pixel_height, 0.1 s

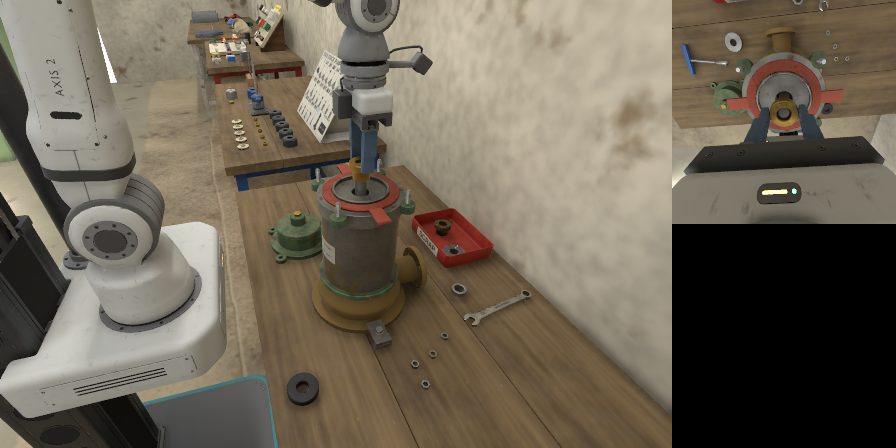R 39 258 551, 0 100 1, 30 1 -95, 41. Base. Camera 582, -1 58 82, 100 2 0

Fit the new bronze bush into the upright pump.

R360171301500500500490
